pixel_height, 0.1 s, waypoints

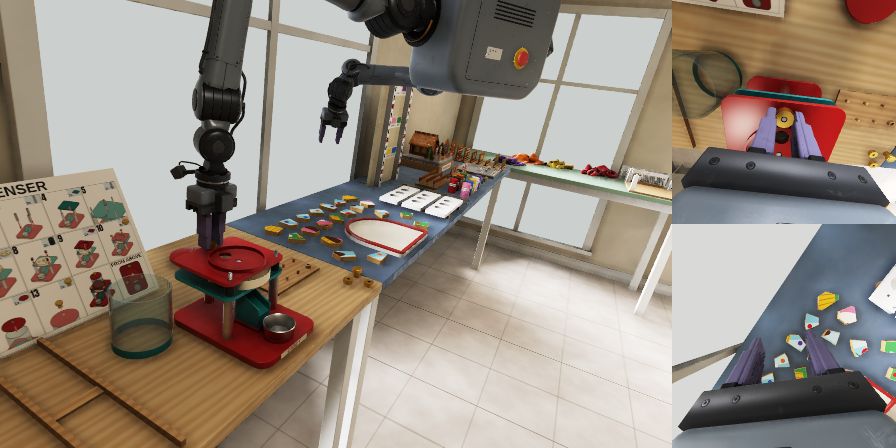R 7 270 1661, -10 93 36, 97 0 26, 57. L -223 381 835, -1 100 -1, 55 1 83, 24. Base. Camera 550, 4 35 94, 99 -12 0

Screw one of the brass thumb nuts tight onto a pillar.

R328138279500500500499 L208238170500582500488 B500500500
